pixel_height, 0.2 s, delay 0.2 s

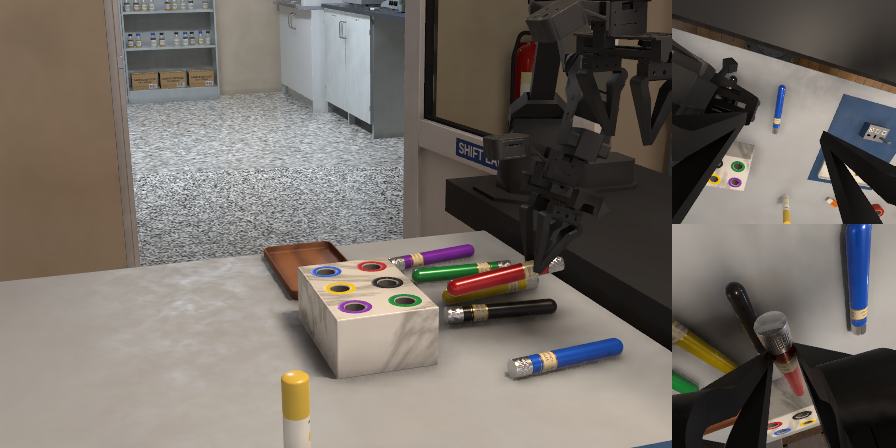R 240 360 1005, -35 92 -18, 21 -11 -97, 19. L 311 181 921, 3 100 -4, 29 -4 -96, 66. Camera 446, 0 29 96, 100 1 0

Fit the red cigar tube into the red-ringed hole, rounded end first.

R510224127493518474490 L625129265
